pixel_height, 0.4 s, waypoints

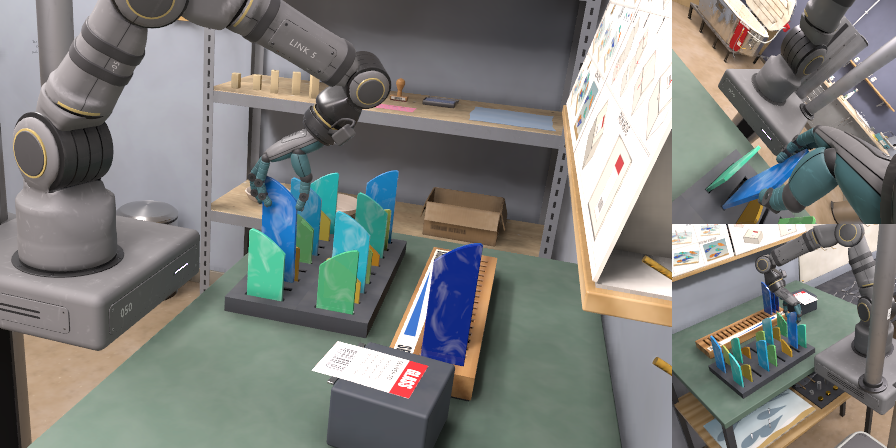R -55 330 1009, 0 100 0, -98 1 19, 42, tips 13 12 105, 17 59 104, 3 74 105. Base. Camera 498, 3 34 94, 100 -8 0

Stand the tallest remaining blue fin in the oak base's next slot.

R296202176500553500485t499515498i500501500m502486498 B500500500
